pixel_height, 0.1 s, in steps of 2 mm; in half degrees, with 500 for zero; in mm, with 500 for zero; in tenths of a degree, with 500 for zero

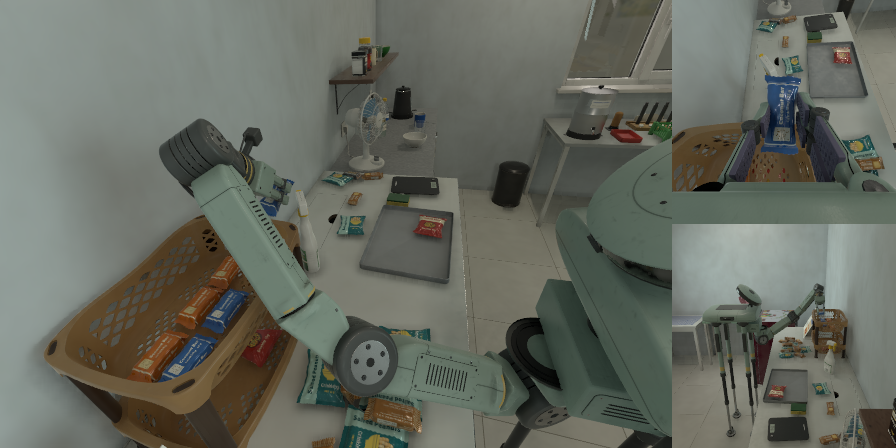R -150 302 576, 18 65 74, 95 8 -30, 32. Base. Camera 1627, -4 56 83, 100 7 0

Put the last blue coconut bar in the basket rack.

R245209655506497507499 B500500500
